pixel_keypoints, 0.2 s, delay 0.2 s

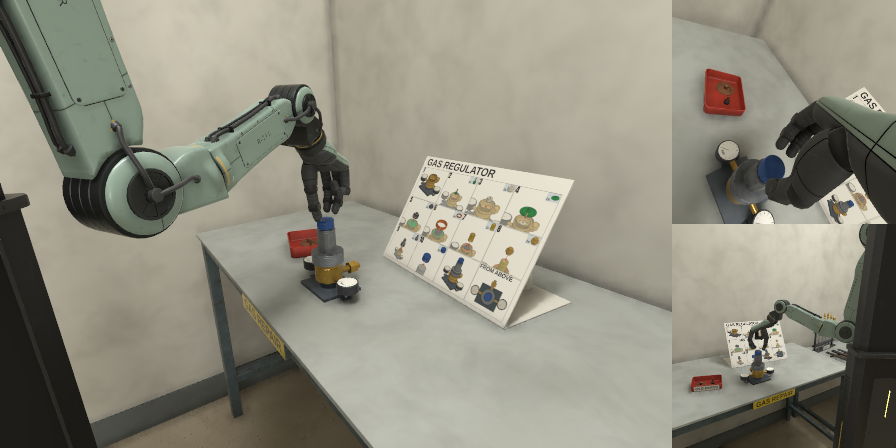R -26 -33 880, 6 95 31, 46 -30 84, 42, tips 19 25 149, 30 87 149, 8 86 150, -14 49 80. Base. Camera 1235, -6 -95 -31

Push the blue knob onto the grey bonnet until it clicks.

R484397500482481506493472495t500506500i500495500m500492500r500500500 B500500500
